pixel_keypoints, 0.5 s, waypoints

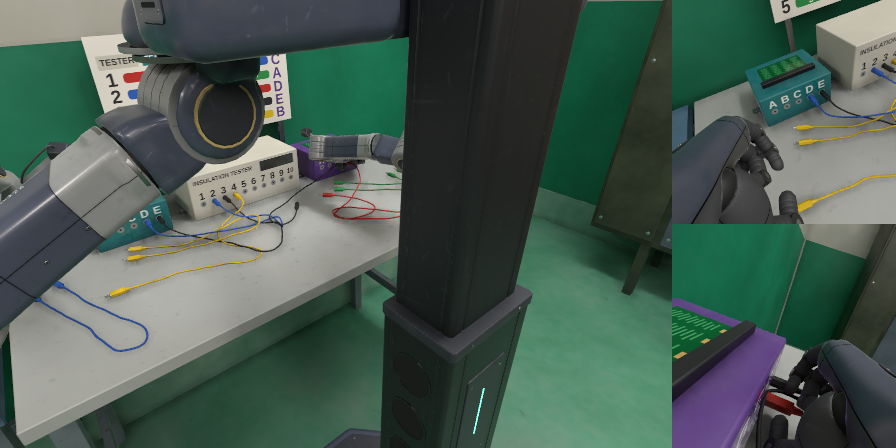R 45 -200 1341, 8 45 89, 71 -65 27, 12, tips 18 27 107, 18 66 107, 7 43 74, -10 40 66, -22 39 59. L -455 25 747, 37 67 64, 55 40 -73, 12, tips 17 -28 106, 17 -66 108, 6 -43 74, -10 -40 66, -21 -39 60. Base. Camera 532, -3 -87 -50

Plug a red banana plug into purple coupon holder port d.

R512375499511412500516407498t499506500i500495501m500500500r500500500l500500500 L201449500256523503255514497t500500500i500500500m500500500l500500500 B500500500
